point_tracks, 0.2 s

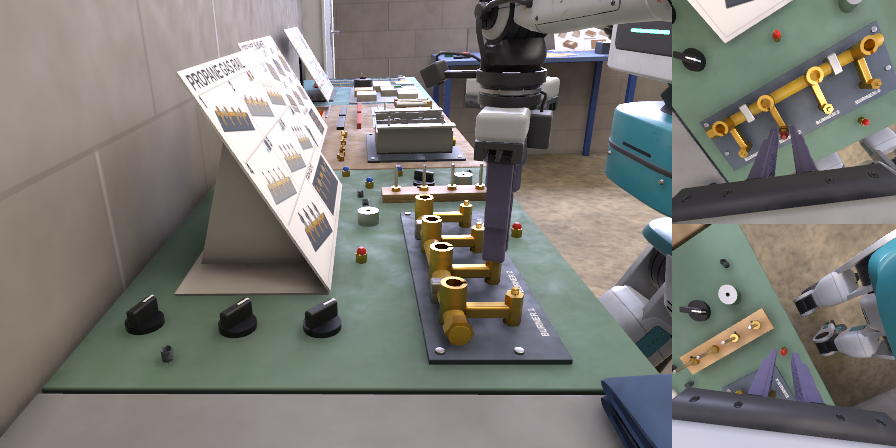R 272 -69 854, 3 93 37, 77 21 -60, 28. L 189 25 620, 3 93 37, 39 -36 85, 22. Base. Camera 316, -3 -93 -37
0: (508.5, 106.4, 0.809)
1: (488.1, 178.2, 0.868)
2: (516.1, 183.1, 0.840)
10: (503.7, 144.8, 0.575)
11: (497.1, 237.6, 0.637)
12: (492.4, 251.6, 0.602)
base: (0.000, 0.000, 0.000)

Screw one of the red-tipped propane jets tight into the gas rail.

0: (508.3, 106.3, 0.809)
1: (488.0, 178.2, 0.869)
2: (515.9, 183.0, 0.840)
10: (503.8, 144.7, 0.575)
11: (488.3, 237.3, 0.639)
12: (501.8, 251.9, 0.600)
